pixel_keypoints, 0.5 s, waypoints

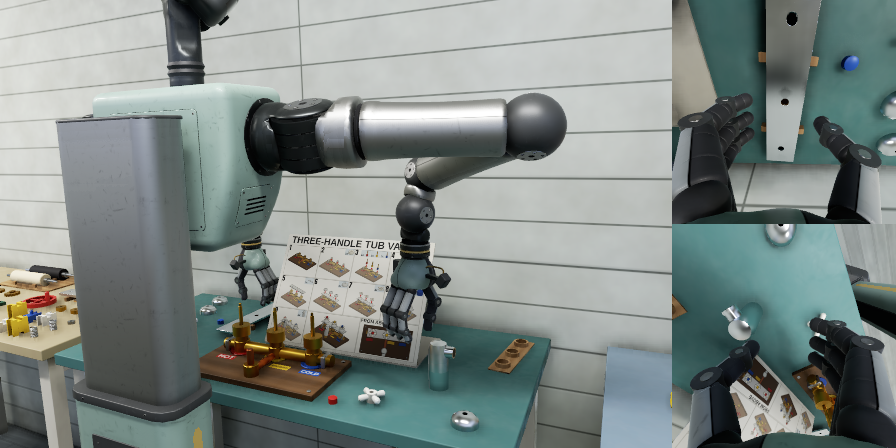R 158 209 1116, 1 99 16, -81 10 -58, 58, tips 0 -38 145, 23 37 147, 0 38 147, -23 37 147. L -234 212 1614, 6 98 16, -85 -4 53, 71, tips 0 45 145, 23 -43 147, 0 -43 147, -23 -44 147. Base. Camera 545, -4 -99 -17

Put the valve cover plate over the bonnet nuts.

R628636401634718416620743385t500500500i500501500m500500500r500500500 L416547500407604501433609499t500501500i500500500m500500500r500500500 B500500500
